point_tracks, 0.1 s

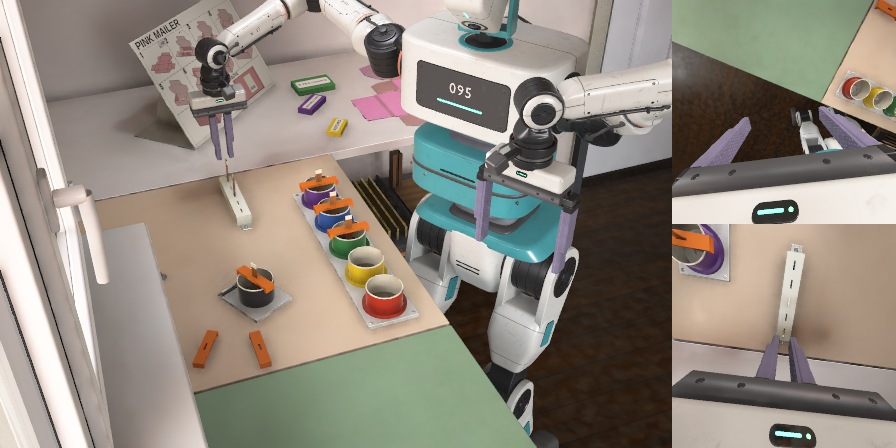R -273 -174 1945, 3 82 57, -94 21 -26, 18. L 297 38 1286, 3 82 58, -76 -35 54, 128. Base. Camera 1079, -3 -82 -58
0: (217.9, 107.8, 1.876)
1: (231.0, 150.5, 1.950)
2: (215.8, 153.5, 1.940)
10: (526.4, 184.1, 1.217)
11: (478.7, 230.2, 1.326)
12: (559.9, 264.2, 1.247)
base: (0.000, 0.000, 0.000)

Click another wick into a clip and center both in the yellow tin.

0: (218.0, 108.8, 1.877)
1: (231.1, 151.4, 1.951)
2: (215.9, 154.4, 1.941)
10: (526.3, 184.1, 1.217)
11: (478.6, 230.2, 1.326)
12: (559.9, 264.1, 1.247)
